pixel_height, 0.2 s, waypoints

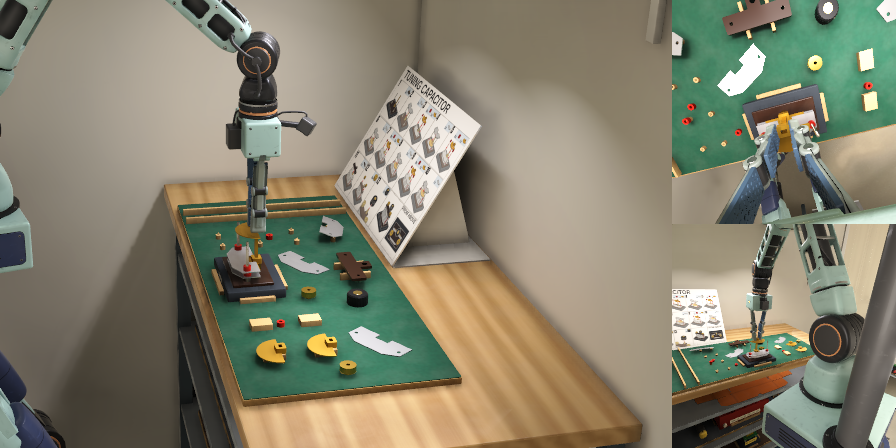R -110 720 1757, -1 100 0, 25 0 -97, 17. Base. Camera 851, 1 38 92, 100 -3 0

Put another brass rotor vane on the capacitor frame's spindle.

R256222121500500499497 B500500500
